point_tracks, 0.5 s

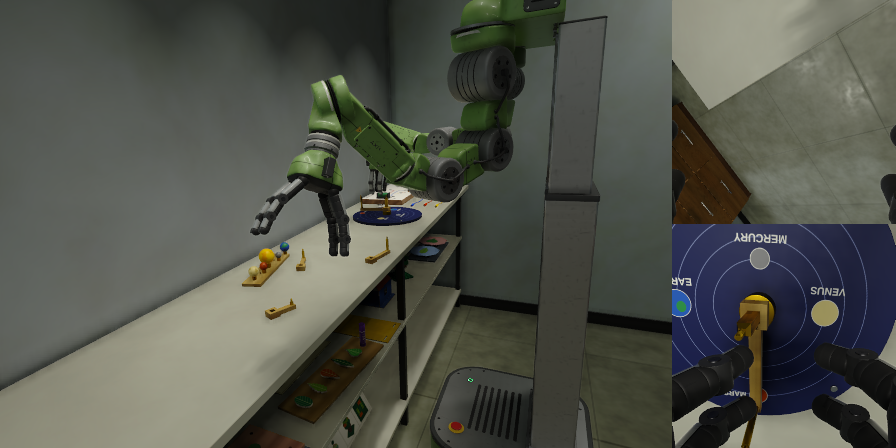R 183 -146 1725, 4 94 33, -38 32 -87, 37, tips 18 -26 147, 18 27 147, -18 26 146, -18 -27 146. L -57 24 674, -20 96 -18, 84 27 48, 126, tips 18 74 147, 18 -74 147, -18 -74 147, -18 74 147. Base. Camera 437, -7 -96 -25
0: (377.6, 161.1, 1.686)
1: (379.5, 187.4, 1.750)
2: (375.8, 190.6, 1.701)
3: (0.018, -0.026, 0.147)
4: (0.018, 0.027, 0.147)
5: (-0.018, 0.026, 0.146)
6: (-0.018, -0.027, 0.146)
10: (316.2, 170.2, 0.696)
11: (337.6, 248.0, 0.709)
12: (260.6, 226.1, 0.639)
13: (0.018, 0.074, 0.147)
14: (0.018, -0.074, 0.147)
15: (-0.018, -0.074, 0.147)
16: (-0.018, 0.074, 0.147)
base: (0.000, 0.000, 0.000)

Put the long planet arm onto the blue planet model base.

0: (368.7, 167.9, 1.561)
1: (364.5, 192.6, 1.645)
2: (363.8, 198.7, 1.596)
10: (316.0, 170.5, 0.695)
11: (337.3, 248.4, 0.708)
12: (260.3, 226.5, 0.638)
